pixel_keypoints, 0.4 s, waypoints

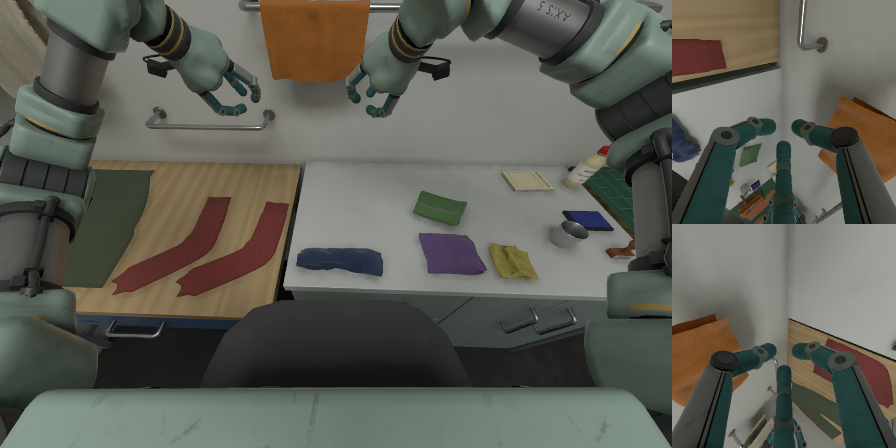R 65 -261 468, -24 -1 97, -51 85 -12, 22, tips 0 -19 147, 16 10 147, -17 10 146. L -192 -266 471, 28 1 96, -46 -87 15, 22, tips 0 19 146, 17 -9 146, -16 -10 147. Base. Head 0 52. Camera 973, 0 -62 -79

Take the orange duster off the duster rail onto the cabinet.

R577118234544202309530233305i501500500m500501500 L317118239385201312396233307t500501500i500500500m500500500 B500500500
